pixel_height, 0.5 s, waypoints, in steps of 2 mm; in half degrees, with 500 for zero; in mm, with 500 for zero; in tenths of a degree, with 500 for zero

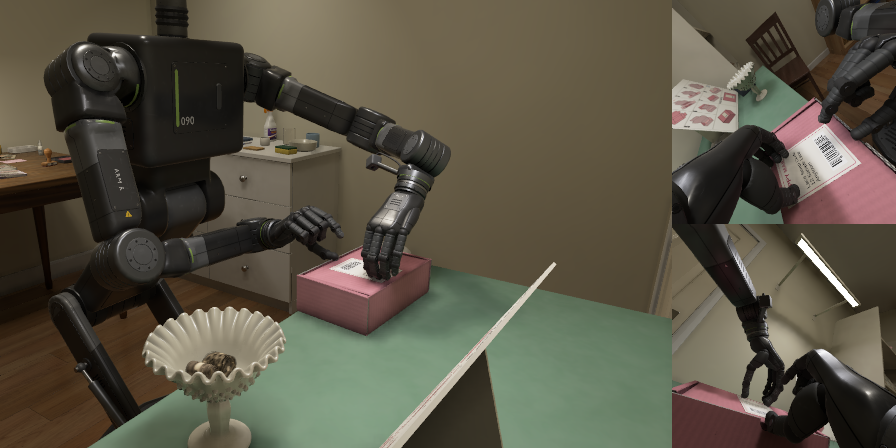R 8 326 946, 76 35 -55, 16 -92 -36, 28, tips 18 15 123, 15 74 126, 7 43 74, -10 40 66, -22 39 60. L 95 344 883, 0 100 0, 60 0 80, 40, tips 15 -20 124, 20 -75 125, 4 -75 125, -12 -75 122, -28 -77 109. Base. Camera 1209, 1 29 96, 100 -3 0

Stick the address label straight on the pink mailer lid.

R295237452496497515497t497504502i500500500m500500500r500500500l500500500 L370256439500500500501t499501500i500500500m500501500r500499500l500500500 B500500500
